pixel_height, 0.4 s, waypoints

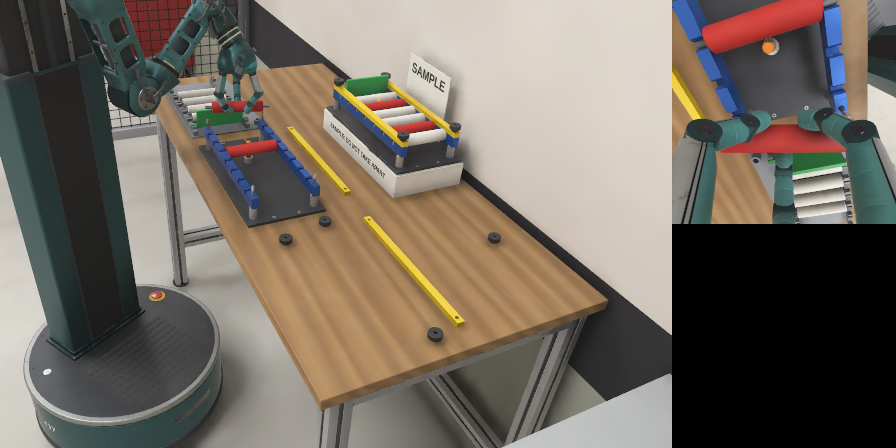R -198 635 1393, 0 100 0, -95 1 33, 34, tips 0 -24 152, 21 12 153, -24 14 156. Base. Camera 756, 4 57 82, 100 -7 0

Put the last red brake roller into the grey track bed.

R237105121500500500485t500503499i494497498m509495497 B604500505
